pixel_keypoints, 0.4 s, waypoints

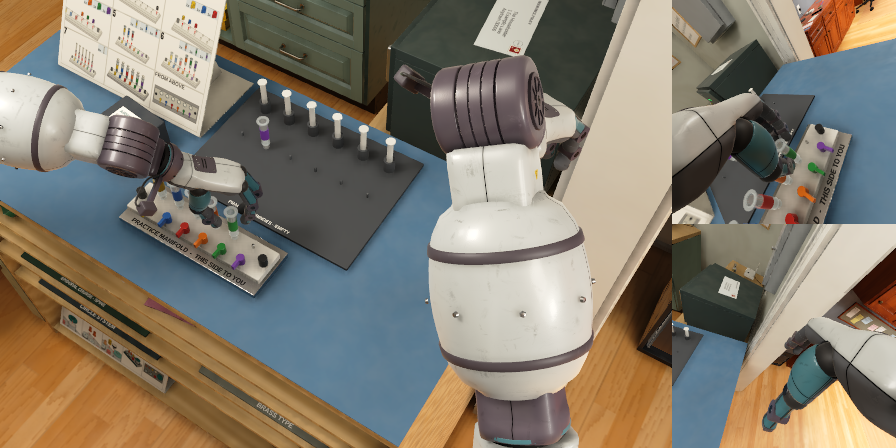R 212 -51 882, 2 57 82, 76 -54 36, 119, tips 21 -14 152, 30 130 154, 6 130 155. L -193 -16 1345, 7 55 83, -95 29 -12, 31, tips 21 -32 153, 34 -84 154, 9 -84 154. Base. Camera 1189, -2 -57 -82

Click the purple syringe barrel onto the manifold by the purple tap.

R696330500635481499714391500t500500500i500500500m500500500 L380374478378446480409432480t500501500i500499500m500499500 B500500500
